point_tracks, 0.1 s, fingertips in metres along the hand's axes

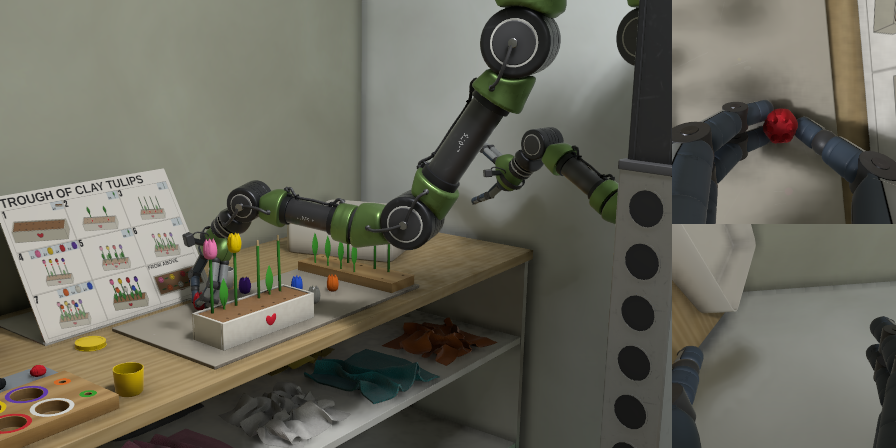R 353 -133 2253, -60 -7 80, -8 -99 -14, 126, tips 0 -75 146, 12 74 147, -12 74 147. L -282 155 1839, -29 96 -1, -62 -18 76, 15, tips 0 16 144, 12 -17 146, -12 -17 146. Base. Camera 611, 0 -97 -23
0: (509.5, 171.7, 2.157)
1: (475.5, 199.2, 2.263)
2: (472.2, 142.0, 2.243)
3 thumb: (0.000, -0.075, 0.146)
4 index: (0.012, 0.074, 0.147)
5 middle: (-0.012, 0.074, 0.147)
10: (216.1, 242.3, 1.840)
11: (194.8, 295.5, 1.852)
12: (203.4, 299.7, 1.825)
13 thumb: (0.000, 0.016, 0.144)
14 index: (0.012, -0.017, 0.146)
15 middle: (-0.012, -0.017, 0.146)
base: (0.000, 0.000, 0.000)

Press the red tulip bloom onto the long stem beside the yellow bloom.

0: (509.5, 171.7, 2.157)
1: (475.5, 199.2, 2.263)
2: (472.3, 142.0, 2.243)
10: (215.9, 238.3, 1.837)
11: (196.4, 292.4, 1.844)
12: (201.4, 294.8, 1.828)
13 thumb: (0.000, -0.013, 0.128)
14 index: (0.012, 0.007, 0.135)
15 middle: (-0.012, 0.007, 0.135)
